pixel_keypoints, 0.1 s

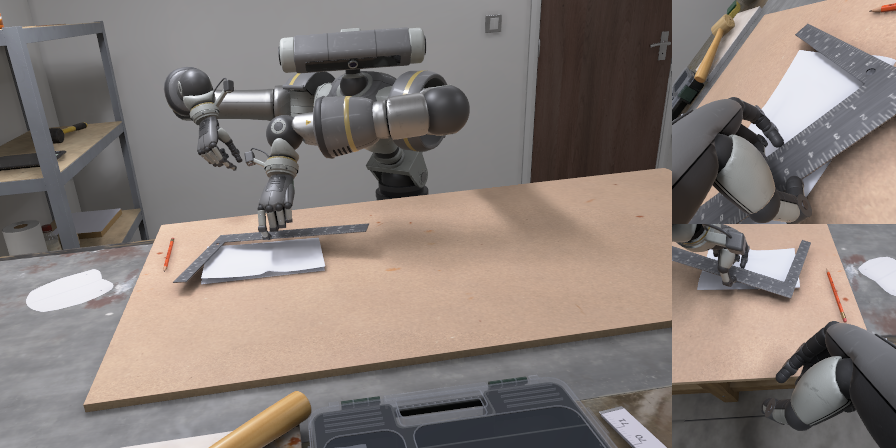R -230 -140 1262, 62 68 39, -25 64 -72, 9, tips 12 24 104, 13 55 105, 5 36 62, -8 34 55, -18 33 50. L -119 22 1066, 8 93 36, 21 -37 91, 20, tips 15 -17 92, 15 -62 92, 5 -38 53, -8 -35 48, -18 -35 43. Camera 444, -7 -93 -37

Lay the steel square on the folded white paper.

R362348500402400502397413498t500500500i500500500m500500500r500500500l500500499 L430439506439523499435530512t502474487i504527483m500500500r500500501l500500500
